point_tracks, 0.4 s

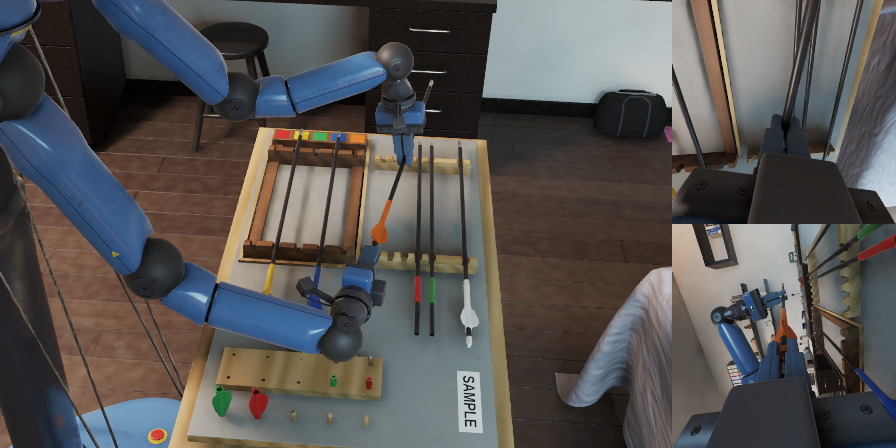R 63 58 1651, 25 -58 78, -1 80 60, 9. L 146 -140 1917, 14 80 58, 96 3 -27, 8. Base. Camera 1229, 1 -79 -61
0: (354.0, 297.3, 1.558)
1: (369.8, 248.6, 1.643)
2: (369.2, 261.2, 1.660)
10: (398.7, 106.6, 1.848)
11: (410.6, 156.6, 1.914)
12: (397.6, 156.4, 1.921)
base: (0.000, 0.000, 0.000)

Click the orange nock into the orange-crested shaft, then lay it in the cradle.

0: (352.5, 301.2, 1.550)
1: (368.2, 254.0, 1.637)
2: (367.8, 262.6, 1.649)
10: (398.2, 108.5, 1.844)
11: (408.2, 158.9, 1.910)
12: (398.8, 158.7, 1.915)
